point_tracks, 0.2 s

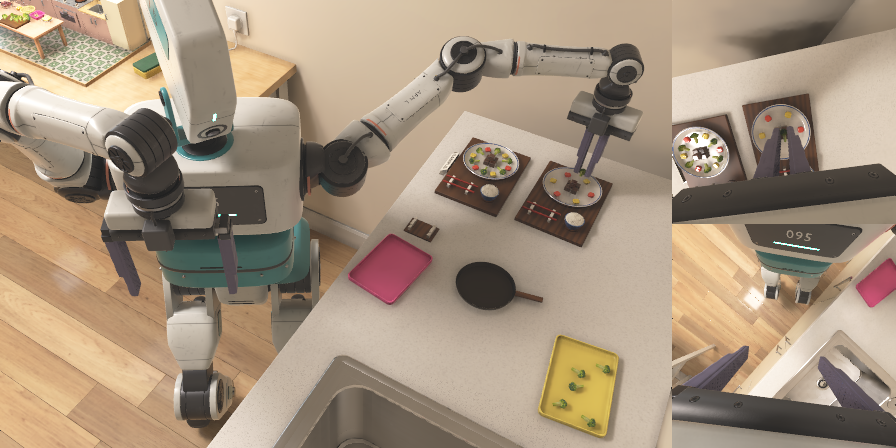R -217 85 898, 1 68 73, 100 -2 1, 128. L 540 -122 1372, 0 69 73, 83 41 -39, 13. Base. Camera 991, 0 -68 -73
0: (165.6, 225.4, 0.810)
1: (130.4, 283.8, 0.897)
2: (234.7, 281.6, 0.899)
10: (600.3, 122.8, 1.285)
11: (590.6, 169.9, 1.366)
12: (575.9, 164.3, 1.379)
base: (0.000, 0.000, 0.000)

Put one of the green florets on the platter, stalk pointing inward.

0: (165.7, 225.3, 0.810)
1: (130.5, 283.7, 0.897)
2: (234.8, 281.6, 0.899)
10: (599.2, 119.3, 1.308)
11: (589.7, 165.5, 1.389)
12: (575.9, 160.3, 1.401)
